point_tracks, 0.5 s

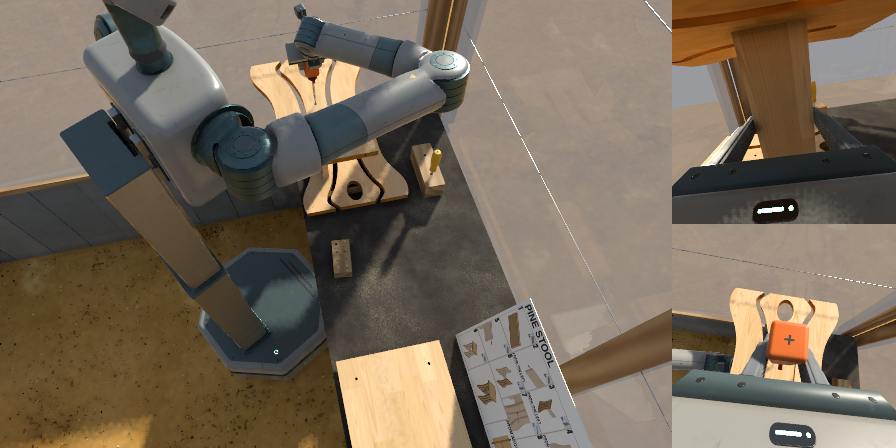R -76 -471 1303, -8 -11 99, 98 -20 5, 42. L -54 -281 1554, 98 -19 6, 19 86 -48, 100. Base. Camera 2099, -5 -48 -88
0: (310.0, 51.4, 1.184)
1: (298.8, 64.5, 1.301)
2: (319.5, 60.7, 1.305)
10: (285.8, 148.9, 1.547)
11: (322.7, 156.2, 1.526)
12: (316.7, 129.7, 1.583)
base: (0.000, 0.000, 0.000)

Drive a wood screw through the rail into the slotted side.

0: (310.7, 55.6, 1.197)
1: (301.4, 68.4, 1.315)
2: (318.6, 65.3, 1.318)
10: (285.8, 149.1, 1.549)
11: (322.5, 155.3, 1.531)
12: (316.8, 130.7, 1.581)
